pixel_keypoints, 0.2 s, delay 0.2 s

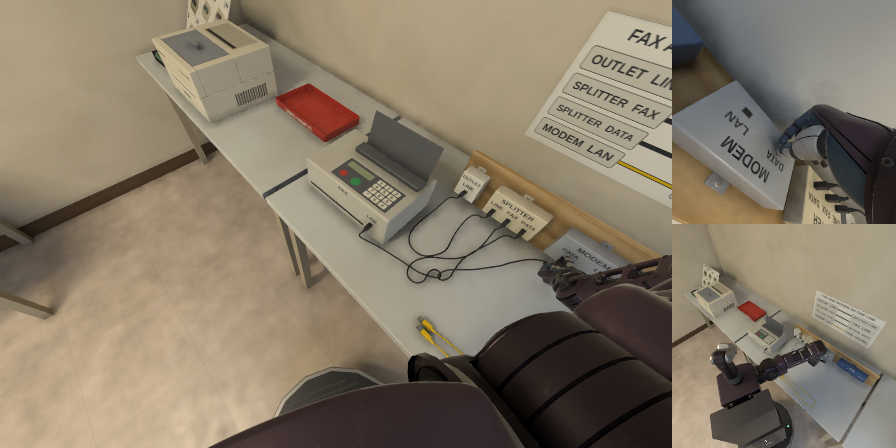R 560 88 648, 60 -63 50, -4 60 80, 0, tips 10 42 104, 14 58 105, 5 38 53, -8 36 47, -18 35 43. Base. Head -19 55. Camera 656, 0 -57 -82

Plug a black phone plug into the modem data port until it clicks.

R719606502734548498728554498t505518492i503479493m500500500r500500500l500500499 B500500500
